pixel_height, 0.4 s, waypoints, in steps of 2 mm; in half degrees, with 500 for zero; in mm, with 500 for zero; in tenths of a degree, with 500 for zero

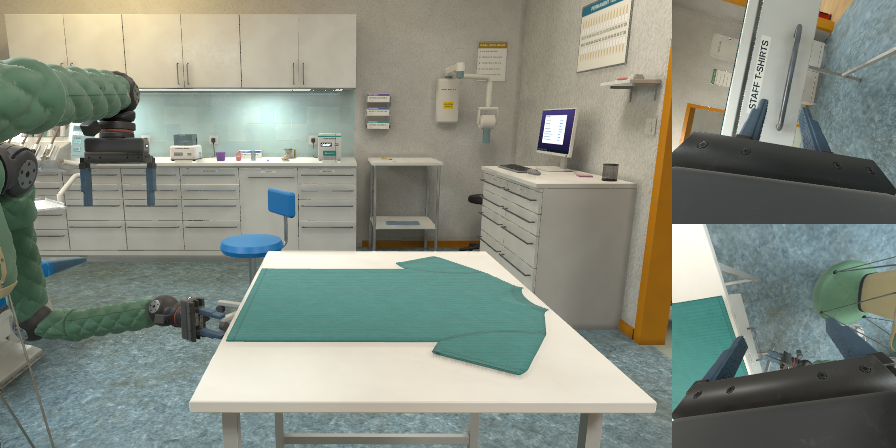R -430 156 994, 1 99 -14, -100 0 -8, 110. L -302 526 1236, 86 1 -51, -1 100 0, 44. Base. Camera 1228, 0 20 98, 100 0 0

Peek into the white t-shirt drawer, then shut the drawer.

R119199536 L224327351500500499496 B500500500
